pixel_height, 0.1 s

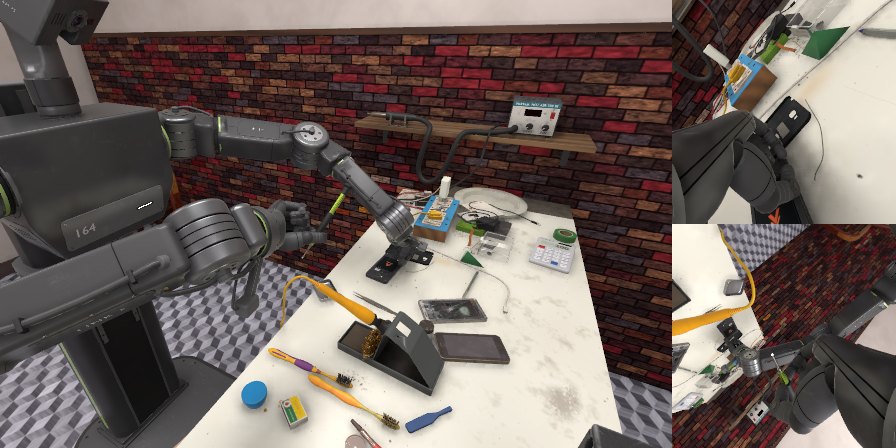R -18 257 439, 89 23 38, -43 25 86, 0, tips 15 32 89, 15 52 91, 6 38 53, -8 35 48, -17 33 45. L 194 547 776, -6 100 4, -57 0 -82, 3, tips 14 -28 90, 15 -51 92, 6 -37 62, -8 -34 55, -18 -33 50. Camera 558, 0 48 88, 100 0 0

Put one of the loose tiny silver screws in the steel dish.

R323233301500500500501t500503499i501496498m500500500r500500500l500500500 L404264003499499498499t500501500i500501500m500500500r500500500l500500500
